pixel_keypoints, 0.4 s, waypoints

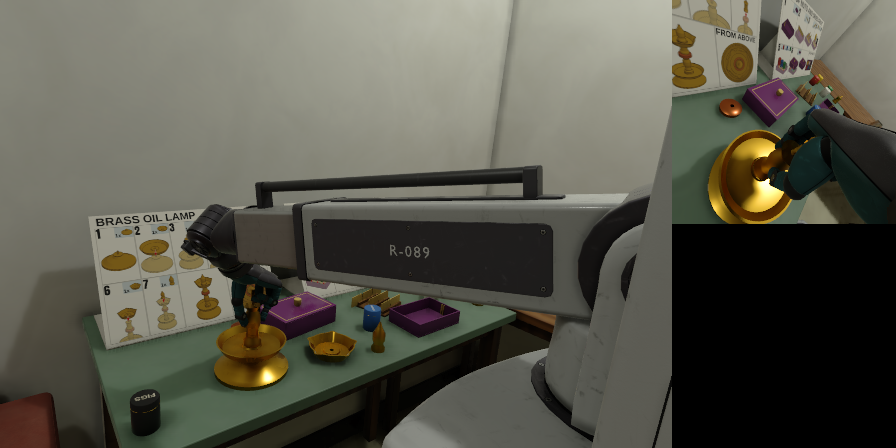R -167 186 827, -7 97 23, 55 -15 82, 24, tips 16 27 122, 24 66 123, 6 66 123, -8 29 64, -17 31 56. Base. Camera 493, 6 -97 -22

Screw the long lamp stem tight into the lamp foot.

R417552498408636520424636480t503513497i499491498m501493497r500500499l501500501 B500500500
